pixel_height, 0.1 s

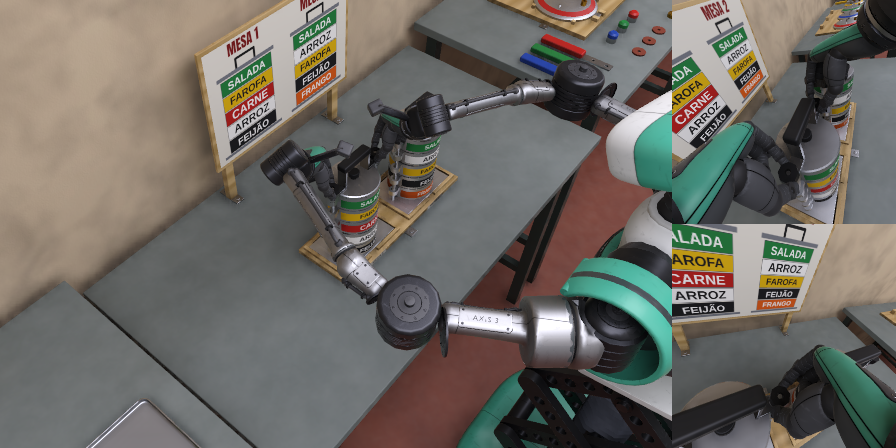R 88 963 1012, -35 94 -4, -8 1 100, 9, tips 13 30 124, 16 64 125, 6 45 62, -10 43 56, -22 42 51. L -7 964 908, 35 94 2, 3 1 -100, 10, tips 15 -28 124, 15 -62 125, 7 -45 62, -10 -43 55, -22 -42 51. Base. Camera 1201, 0 76 65, 100 0 0

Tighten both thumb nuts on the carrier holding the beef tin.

R375151237500501500498t500499500i500501501m500500500r500499500l501499500 L330187236500500500490t500501500i500499501m500500500r500501500l500500500 B500500500
